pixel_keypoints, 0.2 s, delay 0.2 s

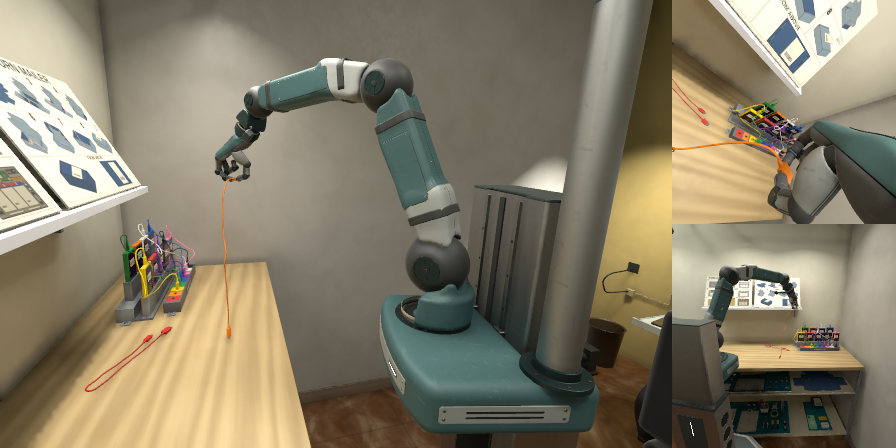R -284 -119 935, 10 88 47, -97 -1 23, 5, tips 17 33 106, 18 60 107, 6 45 63. Base. Camera 501, 3 -98 -20

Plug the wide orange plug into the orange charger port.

R400360582413415590408416588t501507496i501493497m500499500 B500500500
